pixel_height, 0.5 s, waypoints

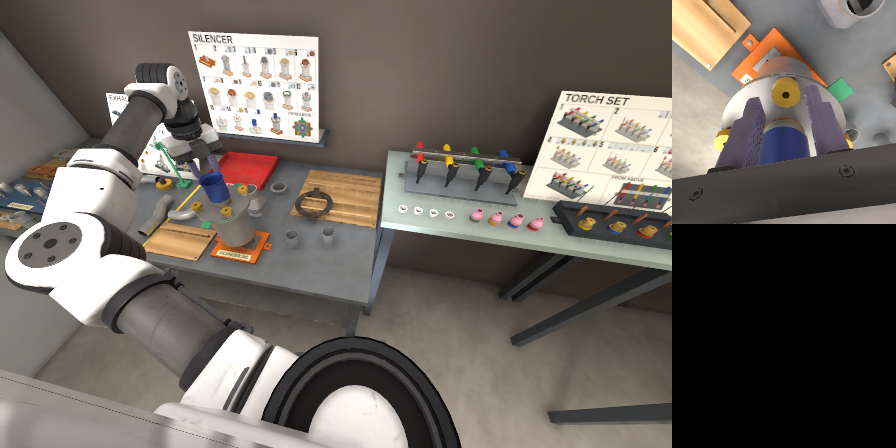R -338 378 503, 0 100 0, 67 0 74, 35. Base. Head 11 49. Camera 609, 0 75 66, 100 0 0

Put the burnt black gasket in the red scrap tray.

R215149306500518500505 B500500500 E500500
